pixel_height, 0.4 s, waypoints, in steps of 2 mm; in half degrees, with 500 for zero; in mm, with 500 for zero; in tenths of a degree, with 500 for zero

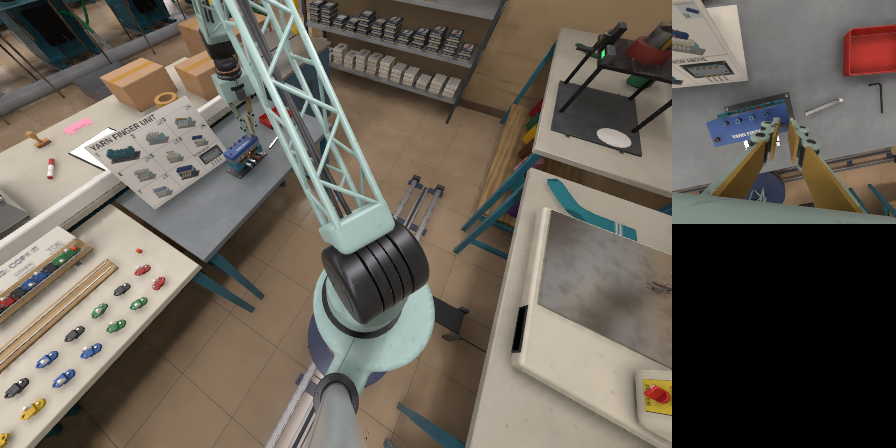R -392 681 906, 0 100 0, 78 0 62, 18. Base. Camera 1653, 0 86 51, 100 0 0

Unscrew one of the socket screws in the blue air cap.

R250132480501500500500 B500500500
